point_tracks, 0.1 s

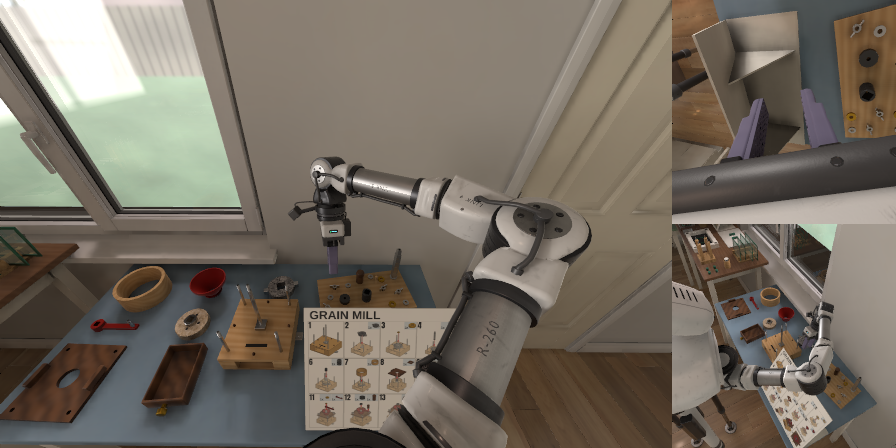R -8 100 579, 3 95 31, -11 -30 95, 34. Base. Camera 720, 0 -80 -60
0: (329.8, 217.0, 0.542)
1: (332.7, 268.9, 0.553)
2: (330.6, 258.8, 0.604)
base: (0.000, 0.000, 0.000)

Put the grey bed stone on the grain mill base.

0: (310.9, 218.2, 0.566)
1: (314.8, 266.9, 0.585)
2: (313.5, 256.4, 0.635)
